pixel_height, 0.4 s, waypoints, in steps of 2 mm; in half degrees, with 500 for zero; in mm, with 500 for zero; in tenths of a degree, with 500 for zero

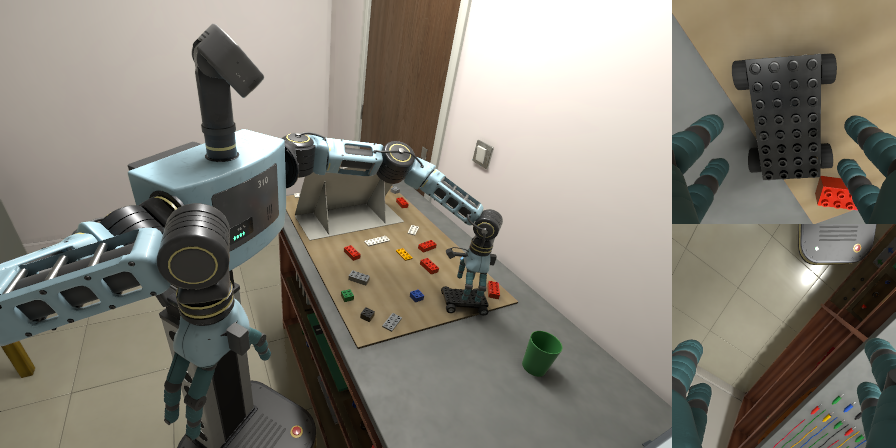R -133 449 313, 0 100 0, 51 0 86, 112, tips 19 -66 131, 19 66 131, -19 66 131, -19 -66 131. L 433 749 863, -1 100 0, 14 0 99, 86, tips 19 51 131, 19 -51 131, -19 -51 131, -19 50 131. Base. Camera 1702, 2 53 85, 100 -4 0

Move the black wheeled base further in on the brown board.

R221379627i500500500m500500500 L468287473500491499501t500500500i500501500m500501500r500500500 B500500500
